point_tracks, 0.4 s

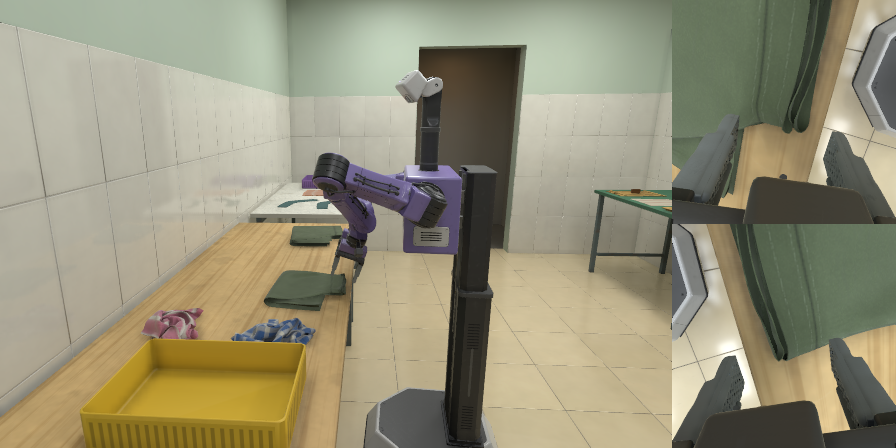R 38 147 1669, -30 93 19, -95 -31 0, 71. L 28 181 1528, -30 90 31, 95 31 0, 71. Base. Camera 616, -1 -97 -24
0: (354.5, 232.3, 1.646)
1: (356.0, 264.7, 1.669)
2: (333.7, 257.4, 1.669)
10: (353.5, 244.1, 1.490)
11: (355.2, 278.1, 1.528)
12: (330.9, 270.2, 1.528)
base: (0.000, 0.000, 0.000)

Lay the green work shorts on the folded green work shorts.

0: (344.1, 219.7, 1.637)
1: (351.8, 252.0, 1.657)
2: (327.4, 248.1, 1.661)
10: (341.5, 230.0, 1.481)
11: (350.1, 264.0, 1.517)
12: (323.4, 259.7, 1.521)
